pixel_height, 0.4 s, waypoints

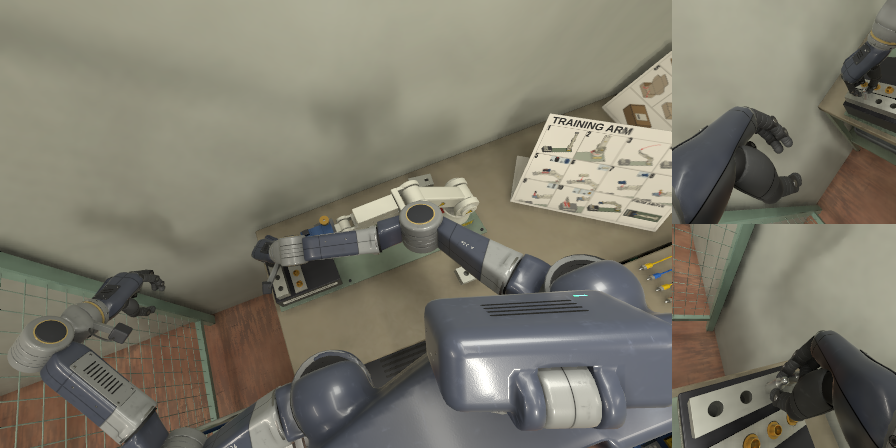R -312 924 284, -4 100 -1, -91 -3 42, 3, tips 15 33 124, 16 58 126, 7 45 63, -10 43 56, -22 42 51. L -512 702 144, 0 100 0, -10 0 -100, 34, tips 15 -22 124, 24 -71 125, 6 -71 125, -10 -40 66, -21 -39 60. Base. Camera 1065, -12 91 40, 99 13 0

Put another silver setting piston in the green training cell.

R271263139499500500498t501511497i502489496m500500500r500500500l500500500 L153297363500499499501t500500500m500500500r500500500l500500500 B500500500
